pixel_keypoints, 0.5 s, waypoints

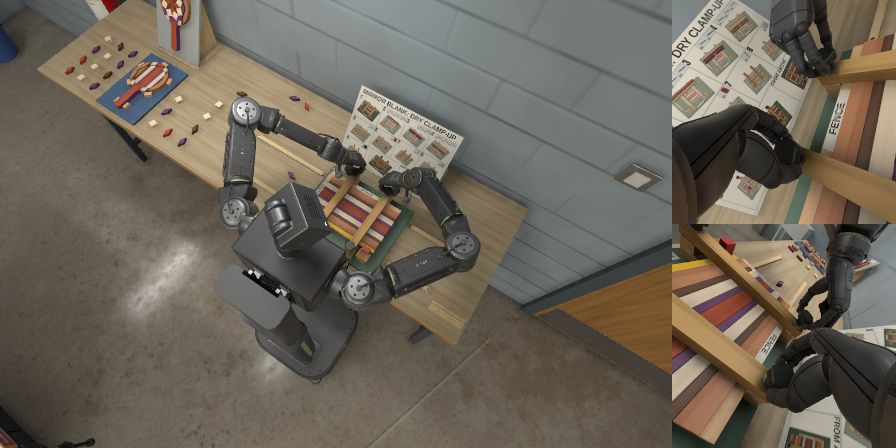R 196 -120 1411, 1 40 91, -82 -52 24, 28, tips 12 19 104, 20 59 105, 5 60 105, -8 34 50, -18 33 45. L 71 -198 1446, -2 40 92, -94 30 -15, 27, tips 13 -20 104, 20 -59 105, 5 -60 105, -8 -33 50, -17 -33 45. Base. Camera 1355, 0 -39 -92

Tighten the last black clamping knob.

R555425499552456499551445500t501518495i498491497m499491497r500501499l500501498 L520394499514418504521423495t502479494i499512497m500511496r499498498l500499498 B500500500
